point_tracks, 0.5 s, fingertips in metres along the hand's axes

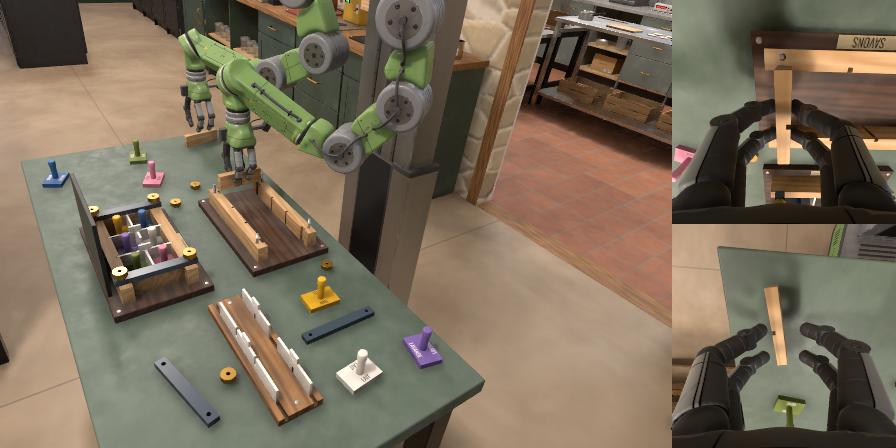R -448 -328 1560, -8 84 54, 63 46 -62, 35, tips 19 -26 146, 18 26 147, -18 26 146, -18 -26 147. L -253 -131 1244, -9 83 55, 56 50 -67, 10, tips 18 12 146, 18 -14 146, -18 -13 146, -18 13 146. Base. Camera 697, 9 -83 -55
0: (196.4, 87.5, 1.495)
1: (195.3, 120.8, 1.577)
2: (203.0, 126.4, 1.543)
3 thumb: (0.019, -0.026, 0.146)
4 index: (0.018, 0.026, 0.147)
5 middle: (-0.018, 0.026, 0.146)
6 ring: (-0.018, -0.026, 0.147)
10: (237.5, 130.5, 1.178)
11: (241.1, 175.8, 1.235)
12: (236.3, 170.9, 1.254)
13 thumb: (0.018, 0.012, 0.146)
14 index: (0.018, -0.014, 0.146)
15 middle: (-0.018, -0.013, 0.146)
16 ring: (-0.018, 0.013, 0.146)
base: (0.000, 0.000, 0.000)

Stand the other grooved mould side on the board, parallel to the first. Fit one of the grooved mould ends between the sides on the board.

0: (197.9, 89.5, 1.502)
1: (196.8, 122.4, 1.585)
2: (204.3, 128.2, 1.551)
4 index: (0.018, 0.025, 0.147)
10: (237.4, 130.5, 1.178)
11: (240.2, 175.0, 1.238)
12: (237.0, 171.7, 1.251)
13 thumb: (0.018, -0.004, 0.138)
14 index: (0.018, 0.011, 0.133)
15 middle: (-0.018, 0.010, 0.135)
16 ring: (-0.018, -0.008, 0.136)
